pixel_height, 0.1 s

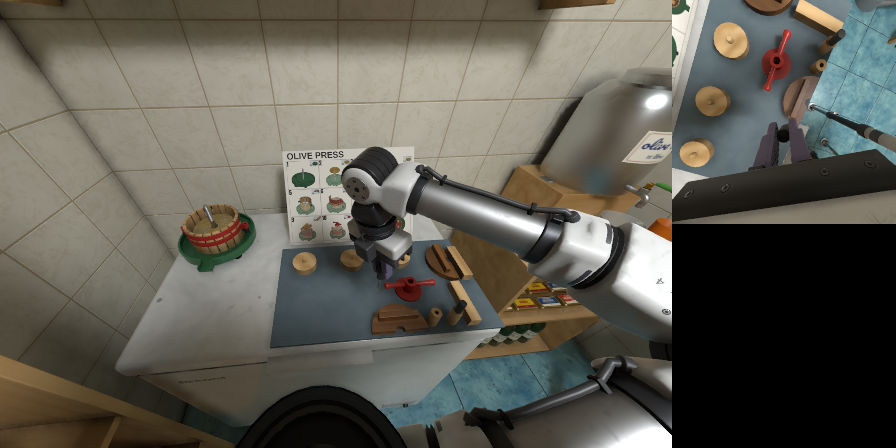R 97 376 290, 21 98 1, 64 -13 -76, 15. Base. Head -8 41. Camera 548, 0 65 76, 100 0 0

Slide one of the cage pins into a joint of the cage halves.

R349263170494467508485
